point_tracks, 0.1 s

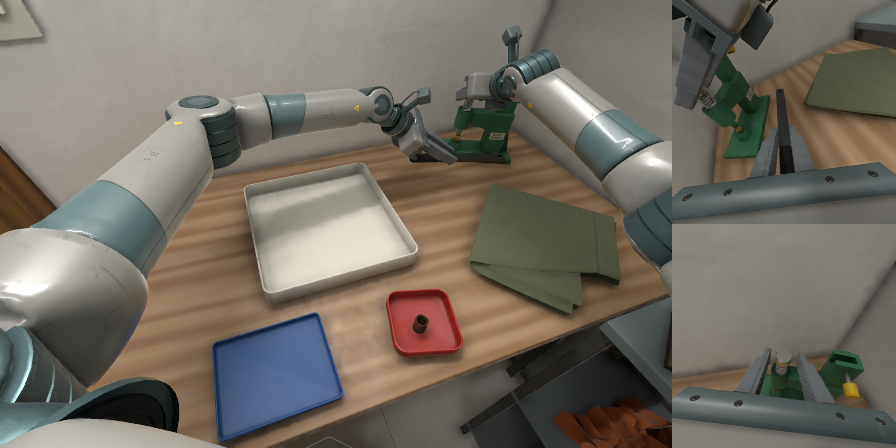R 346 -329 801, 1 -27 96, 100 1 -1, 48. L 284 -173 789, 81 29 51, 4 84 -54, 21. Base. Head 22 47. Camera 540, 0 -68 -74
0: (492.5, 87.5, 0.685)
1: (456.9, 94.3, 0.801)
2: (483.5, 94.5, 0.801)
10: (415.7, 133.4, 0.727)
11: (449.7, 160.1, 0.778)
12: (446.0, 148.5, 0.800)
base: (0.000, 0.000, 0.000)
head: (0.388, 0.820)

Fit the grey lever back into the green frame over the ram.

0: (493.5, 87.0, 0.681)
1: (459.6, 93.9, 0.796)
2: (482.3, 94.1, 0.796)
10: (400.1, 123.2, 0.697)
11: (435.8, 145.0, 0.757)
12: (434.7, 138.1, 0.765)
